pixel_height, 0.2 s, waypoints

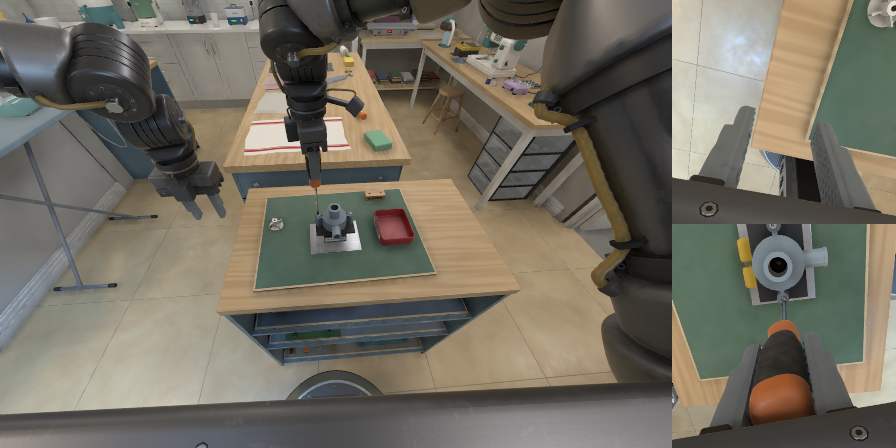R -48 298 410, 1 100 0, 20 -1 -98, 29. L -289 375 351, 0 100 0, 100 0 10, 43. Base. Head -2 50. Camera 568, 0 76 65, 100 0 0

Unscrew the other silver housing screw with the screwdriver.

R314168271500563500471 L209211193500499499500 B500500500 E497499
